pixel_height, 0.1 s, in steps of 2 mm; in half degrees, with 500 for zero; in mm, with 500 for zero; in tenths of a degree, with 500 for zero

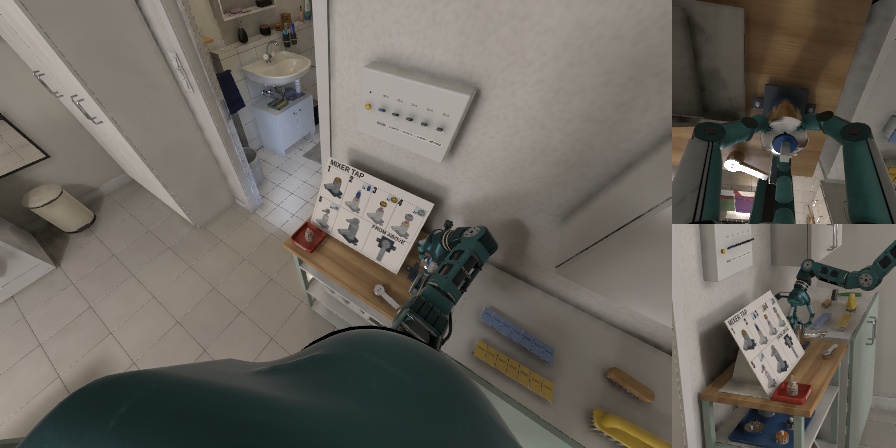R 321 730 380, 0 100 0, 53 0 -85, 48, tips 0 -32 152, 29 16 152, -28 16 151. Base. Camera 1712, 0 80 60, 100 0 0

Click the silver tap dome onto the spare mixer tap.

R428263488500500500485t500535481i459473472m539479474 B500500500
